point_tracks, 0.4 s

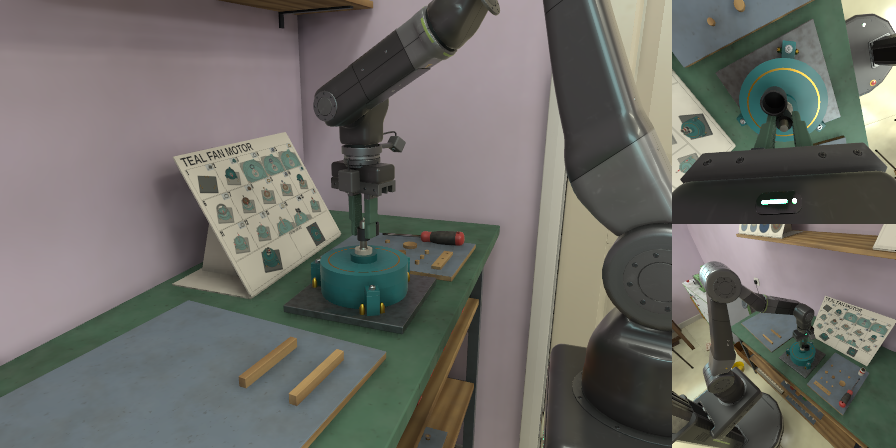R 50 10 916, 4 96 28, 71 17 -68, 22. Base. Camera 403, -3 -96 -28
0: (361.1, 162.4, 0.883)
1: (354.0, 226.6, 0.930)
2: (371.4, 230.7, 0.902)
base: (0.000, 0.000, 0.000)

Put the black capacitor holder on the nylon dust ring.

0: (361.2, 171.6, 0.887)
1: (358.5, 236.1, 0.928)
2: (366.9, 238.2, 0.914)
